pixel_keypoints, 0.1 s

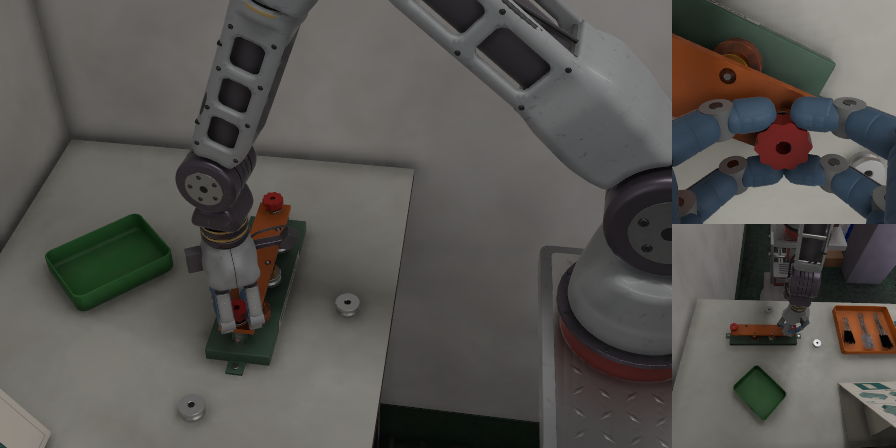R -133 124 1218, 2 75 66, 29 63 -72, 7, tips 19 -11 130, 18 12 131, -18 7 129, -18 -8 129. Base. Camera 972, -2 -74 -67

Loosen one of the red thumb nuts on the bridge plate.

R392540499396632496407643503t500506496i500490494m500493495r500508495 B500500500
